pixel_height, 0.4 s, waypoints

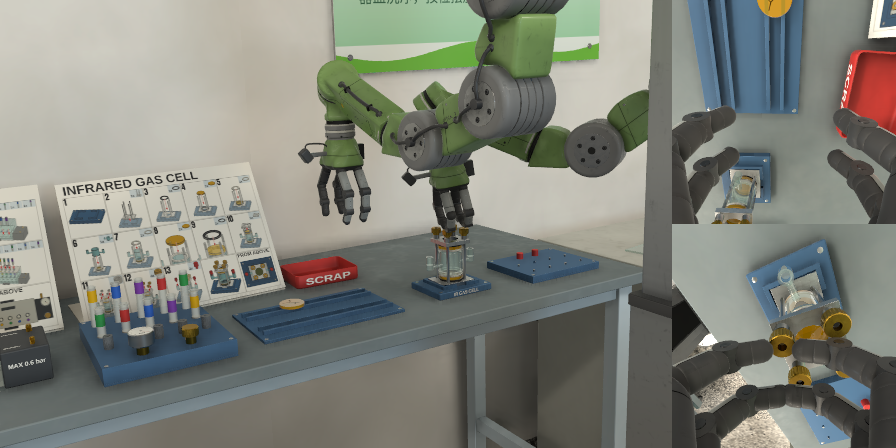R 225 335 1420, 14 99 2, -11 0 99, 12, tips 19 -15 131, 18 14 131, -18 6 130, -18 -5 129. L 1 287 1420, 0 100 0, -45 -1 89, 74, tips 19 45 146, 18 -45 147, -18 -45 146, -18 45 146. Base. Camera 467, -1 21 98, 100 5 0

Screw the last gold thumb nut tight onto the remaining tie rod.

R456230130500507500488t500508495i500489495m500491495r500508495 L343211179499499499501t500500500i500500500m500500500r500501500 B501500500
